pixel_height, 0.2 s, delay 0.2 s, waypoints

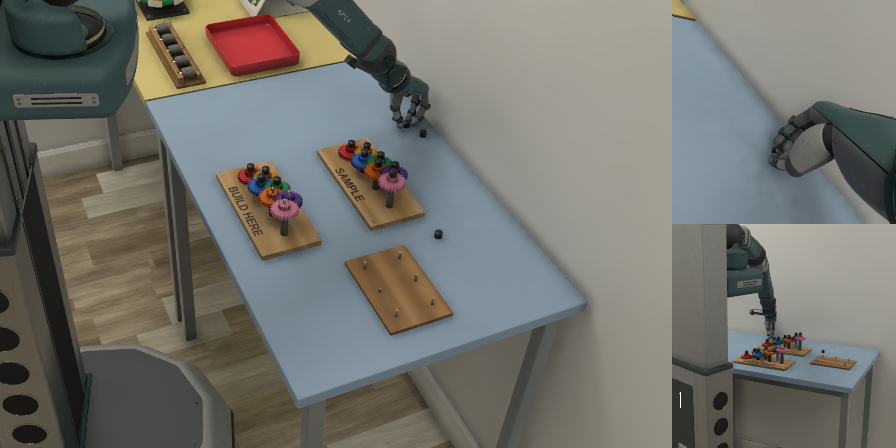R 209 1080 1530, 0 100 0, 81 0 59, 13, tips 16 33 123, 24 61 125, 6 61 125. Base. Camera 1096, 4 67 74, 100 -6 0

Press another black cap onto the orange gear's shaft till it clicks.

R405120016500501500505t499496502i500501501m500502501 B500500500
